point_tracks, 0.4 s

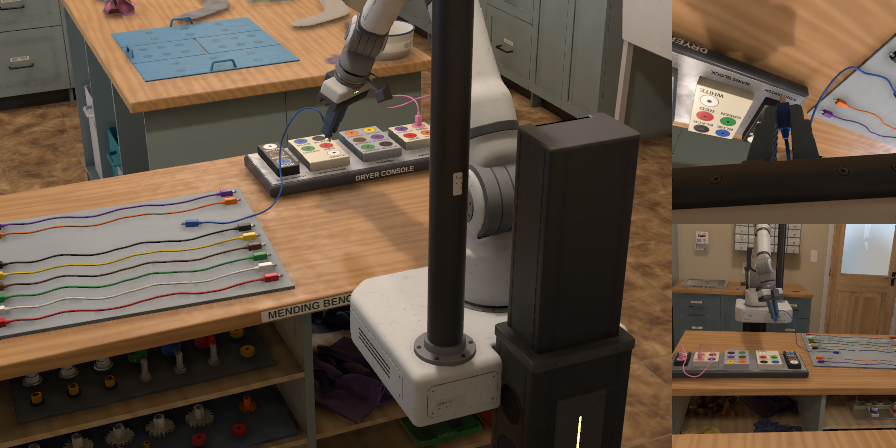R -12 -195 2137, -31 72 62, -59 36 -72, 11. Base. Camera 937, -2 -90 -44
0: (348.1, 78.6, 2.063)
1: (333.6, 124.2, 2.148)
2: (324.5, 128.7, 2.125)
base: (0.000, 0.000, 0.000)

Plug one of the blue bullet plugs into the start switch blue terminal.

0: (313.4, 86.6, 2.097)
1: (294.7, 121.9, 2.192)
2: (287.4, 124.4, 2.180)
